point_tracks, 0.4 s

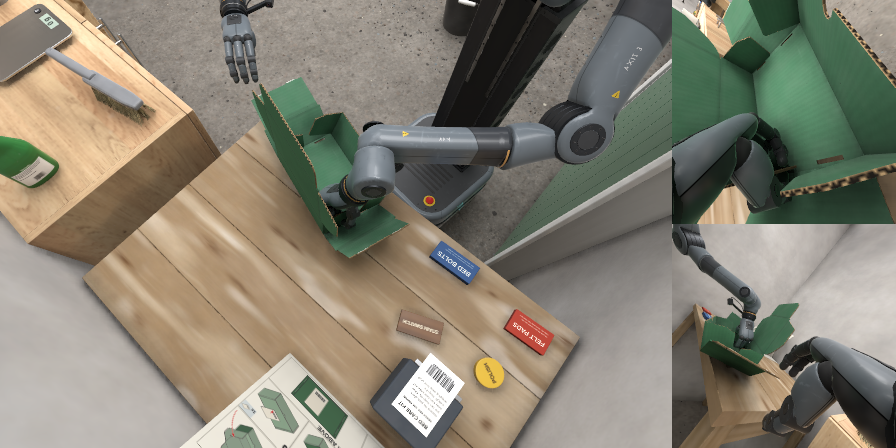R -206 -367 841, 12 87 49, 11 48 -87, 66, tips 17 5 124, 27 87 125, 6 87 125, -16 87 121. L 7 -7 800, 7 69 72, 79 41 -46, 0, tips 12 -29 109, 24 -42 101, 6 -45 64, -14 -43 56. Base. Camera 754, -2 -34 -94
0: (238.3, 16.6, 0.783)
1: (252.7, 71.7, 0.879)
2: (248.9, 75.0, 0.804)
3: (0.017, 0.005, 0.124)
4: (0.027, 0.087, 0.125)
5: (0.006, 0.087, 0.125)
6: (-0.016, 0.087, 0.121)
10: (334.7, 179.8, 0.713)
11: (341.6, 221.5, 0.795)
12: (334.8, 218.1, 0.805)
13: (0.012, -0.029, 0.109)
14: (0.024, -0.042, 0.101)
15: (0.006, -0.045, 0.064)
16: (-0.014, -0.043, 0.056)
base: (0.000, 0.000, 0.000)

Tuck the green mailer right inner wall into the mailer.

0: (254.1, 11.8, 0.692)
1: (263.4, 68.2, 0.795)
2: (265.8, 76.9, 0.758)
3: (0.017, 0.021, 0.124)
4: (0.026, 0.071, 0.125)
5: (0.006, 0.071, 0.125)
6: (-0.015, 0.070, 0.121)
10: (338.2, 185.9, 0.727)
11: (345.1, 225.8, 0.810)
12: (338.4, 222.4, 0.819)
13: (0.020, -0.052, 0.099)
14: (0.023, -0.036, 0.100)
15: (0.006, -0.044, 0.064)
16: (-0.013, -0.043, 0.056)
base: (0.000, 0.000, -0.001)
